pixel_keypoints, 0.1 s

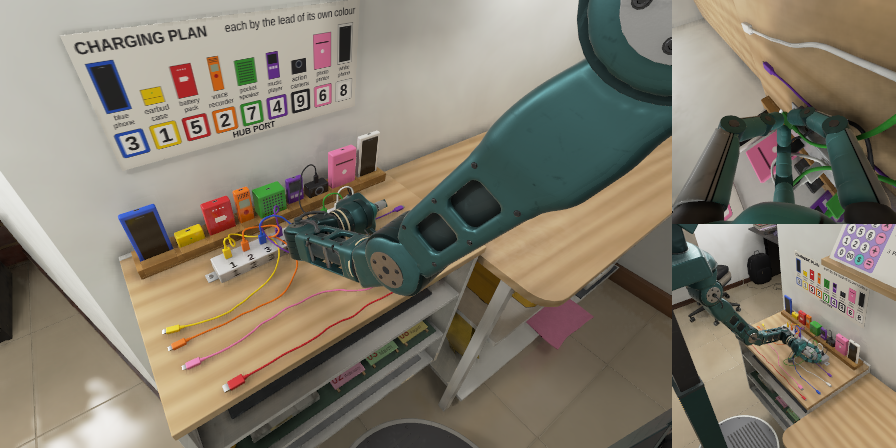R 80 -35 861, 35 -17 92, -85 35 39, 8, tips 0 -9 149, 12 7 152, -12 7 152. Base. Camera 592, 1 -74 -67

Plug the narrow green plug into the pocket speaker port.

R516488505534475507527479503t500501500i495497497m506497497 B500500500
